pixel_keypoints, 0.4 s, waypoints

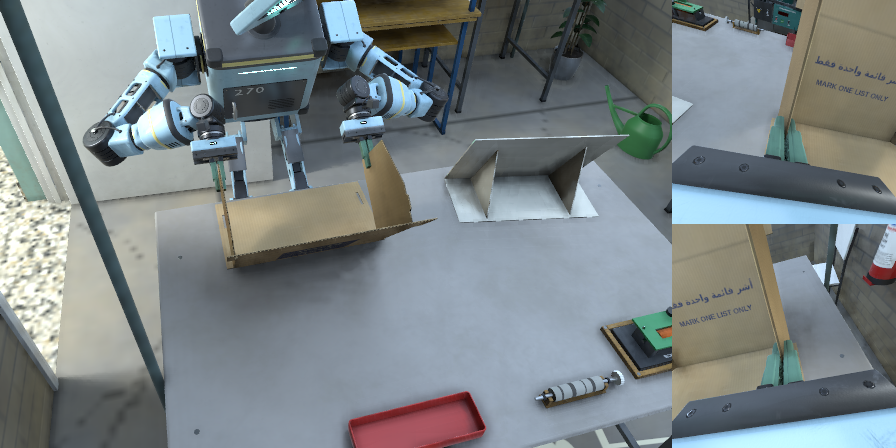R -290 -95 1381, 21 96 -20, -96 16 -21, 3. L 92 -163 1469, 21 96 -20, -96 17 -22, 3. Base. Camera 1108, 3 -70 -71

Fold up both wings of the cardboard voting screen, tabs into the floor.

R379397543389462557383464558 L519367541524431556529429555 B500500500
